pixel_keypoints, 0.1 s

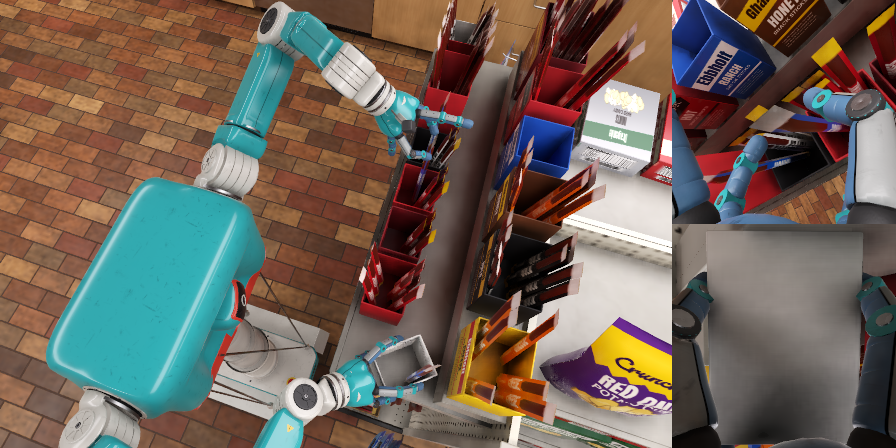R 111 279 868, 81 -8 57, 8 -97 -25, 111, tips 0 -63 125, 62 0 125, 0 61 125, -62 0 125. L 177 -154 855, 73 47 49, -31 88 -37, 43, tips 0 28 123, 96 0 108, 0 -28 123, -93 0 111. Camera 974, -1 -40 -92

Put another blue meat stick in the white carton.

R506742500553754498560674502t501507502i483501502m504482502r516501502 L549321501588396502596360499t500498500i500500500m500502500r497500497
